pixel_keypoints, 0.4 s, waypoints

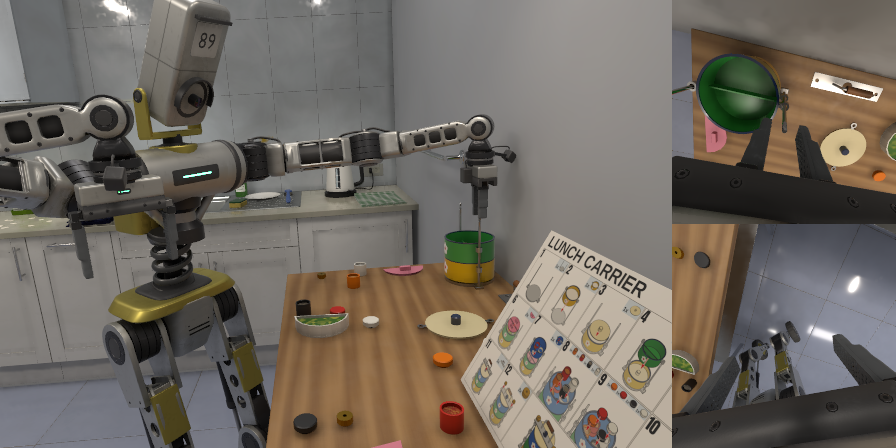R -306 54 715, 6 97 24, -81 18 -56, 110. L 361 -31 1198, 7 97 24, 5 24 -97, 30. Base. Camera 481, -6 -97 -24

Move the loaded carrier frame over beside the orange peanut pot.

R283434500 L642431507644504513639499501 B500500500
